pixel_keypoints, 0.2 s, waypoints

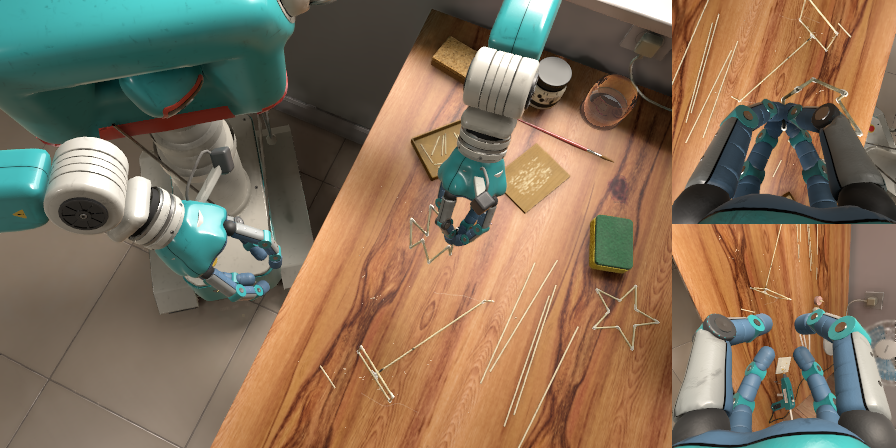R -89 52 682, 66 41 63, 11 78 -62, 30, tips 0 -22 123, 21 0 123, 0 21 123, -21 0 123. L 159 14 788, -12 81 57, -78 28 -56, 0, tips 0 6 122, 6 0 123, 0 -6 123, -6 0 123. Camera 953, 0 -35 -94

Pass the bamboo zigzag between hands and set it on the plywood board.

R335503500420537503421596498t500498500i504500500m500503500r496500500 L694374562648481561658479558t500494497i489501494m501509495r510501494
